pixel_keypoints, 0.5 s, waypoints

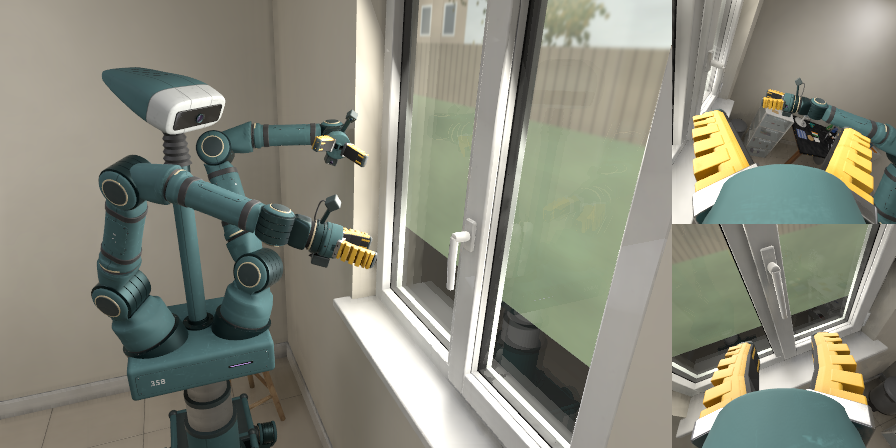R 65 55 958, 95 27 18, 6 39 -92, 55. L 14 -178 1183, 13 44 -89, -92 -28 -27, 87. Camera 1807, 0 -93 -38

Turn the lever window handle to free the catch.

R533533516583544512590567519 L498375500484383499524405501
